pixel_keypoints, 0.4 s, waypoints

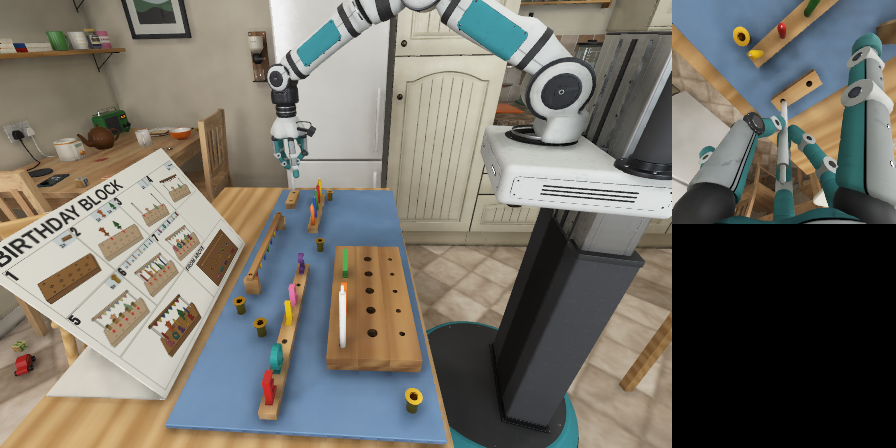R -141 -190 1002, 2 86 51, -100 -1 6, 6, tips 0 -11 147, 103 -34 138, 7 9 147, -7 9 147, -100 -32 140. Base. Camera 473, -2 -86 -51

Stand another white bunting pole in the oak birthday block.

R458333396465398403459398402t500506496i498501502m497496498r503496497l498499498
